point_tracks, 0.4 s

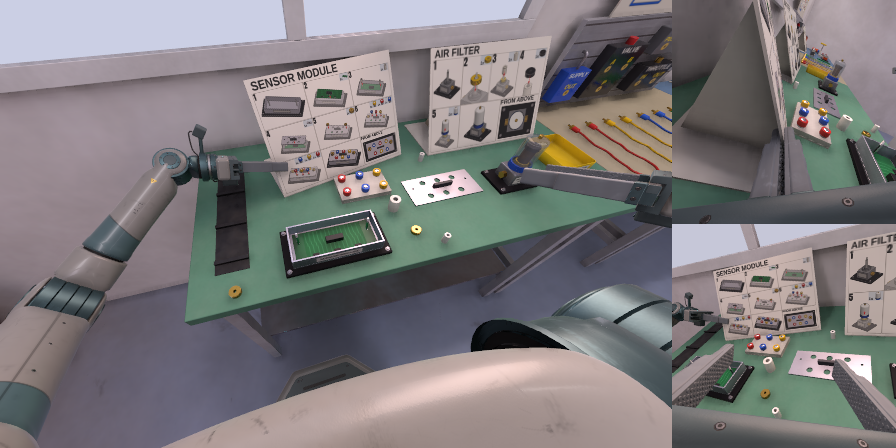R 368 -89 430, -62 -32 72, 78 -18 59, 128. L -148 -160 675, 91 -10 40, 41 31 -86, 3. Camera 1372, 0 -60 -80
0: (646.1, 187.7, 0.344)
1: (529.2, 175.9, 0.386)
2: (552.5, 170.7, 0.474)
10: (235.7, 165.9, 0.628)
11: (282.9, 166.0, 0.666)
12: (281.1, 165.1, 0.685)

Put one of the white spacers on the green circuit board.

0: (645.8, 187.6, 0.344)
1: (529.0, 175.9, 0.387)
2: (552.4, 170.5, 0.474)
10: (226.1, 160.3, 0.641)
11: (273.0, 162.6, 0.675)
12: (272.1, 161.8, 0.693)
